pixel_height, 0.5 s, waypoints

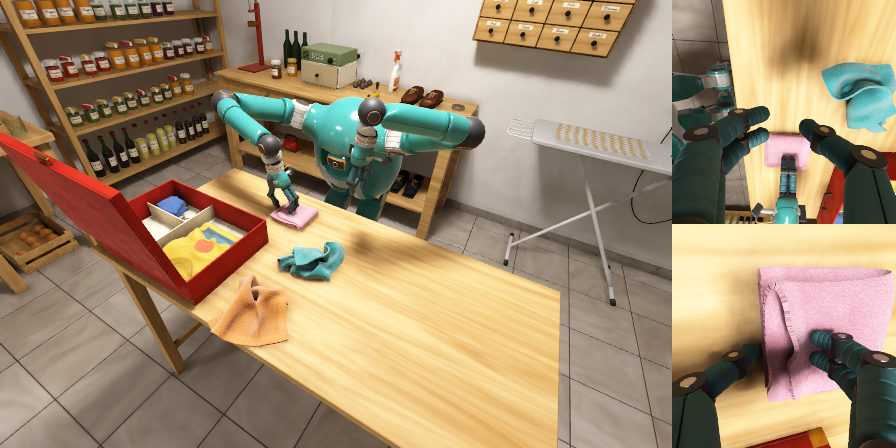R -153 691 937, 17 98 -10, 84 -20 -51, 48, tips 0 -33 145, 12 32 146, -12 32 146. L 87 516 822, -8 100 5, -50 0 -87, 28, tips 0 23 145, 12 -22 147, -12 -22 146. Base. Camera 714, 3 63 78, 100 -5 0

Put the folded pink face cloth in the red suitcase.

R285207023497500495482t500510500i500491501m500491500 L355185198500500500501t500500500i500500500m500500500 B500500500
